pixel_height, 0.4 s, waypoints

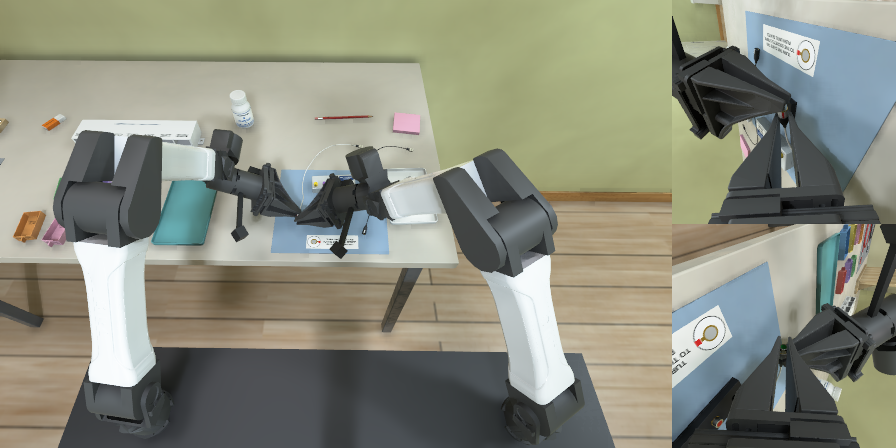R -80 637 416, -84 51 20, -47 -86 22, 7. L -92 640 439, 84 54 9, -53 84 -16, 9. Camera 691, 0 84 54, 100 0 0

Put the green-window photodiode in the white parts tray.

R300221053499501500493 L295213049500500500495
